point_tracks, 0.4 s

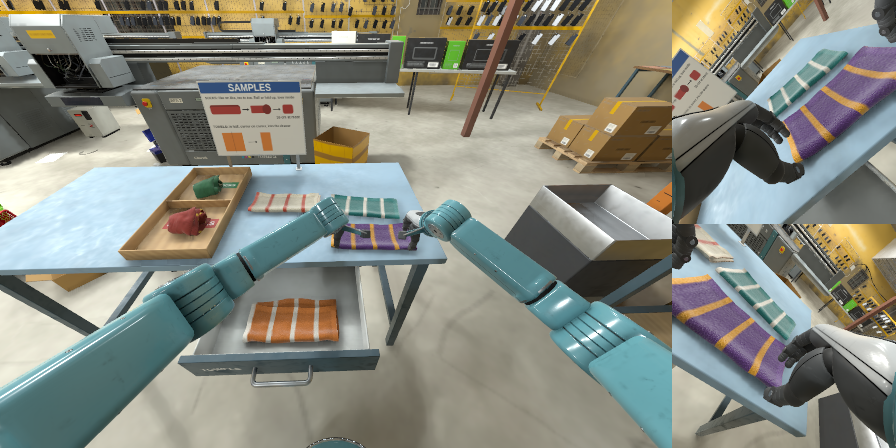R 223 45 687, 0 67 74, 3 -74 67, 45, tips 15 17 125, 21 77 125, 4 77 126. L 4 39 695, 0 67 74, -4 74 -67, 46, tips 15 -16 124, 22 -77 125, 4 -77 125. Base. Head 0 42. Camera 1383, 0 -74 -67
0: (418.7, 209.8, 0.597)
1: (409.9, 246.3, 0.665)
2: (406.0, 229.5, 0.708)
3: (0.015, 0.017, 0.125)
4: (0.021, 0.077, 0.125)
5: (0.004, 0.077, 0.126)
10: (336.4, 207.8, 0.606)
11: (335.8, 244.2, 0.673)
12: (336.6, 227.7, 0.717)
13: (0.015, -0.016, 0.124)
14: (0.022, -0.077, 0.125)
15: (0.004, -0.077, 0.125)
base: (0.000, 0.000, 0.000)
head: (-0.001, 0.735)

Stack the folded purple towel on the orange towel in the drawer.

0: (418.0, 209.7, 0.597)
1: (409.4, 246.3, 0.664)
2: (405.4, 229.4, 0.708)
10: (335.6, 207.8, 0.605)
11: (335.2, 244.2, 0.672)
12: (336.1, 227.7, 0.716)
14: (0.021, -0.078, 0.125)
base: (0.001, -0.013, 0.000)
head: (0.001, 0.733)
